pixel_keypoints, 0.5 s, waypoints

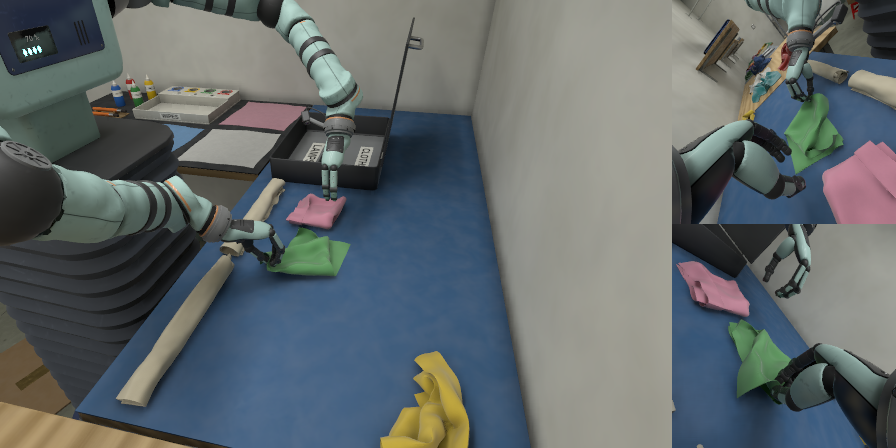R -127 68 747, 24 77 59, 96 -29 -1, 0, tips 14 37 103, 17 47 105, 3 46 104. L -11 -70 831, 0 84 55, 8 -55 83, 30, tips 13 -18 105, 18 -60 105, 3 -61 105. Base. Camera 527, 0 -81 -58

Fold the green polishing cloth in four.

R411492481430568484440563486t501508497i500493498m500499499 L494368500495440503493459497t500501500i500500500m500500500 B500500500
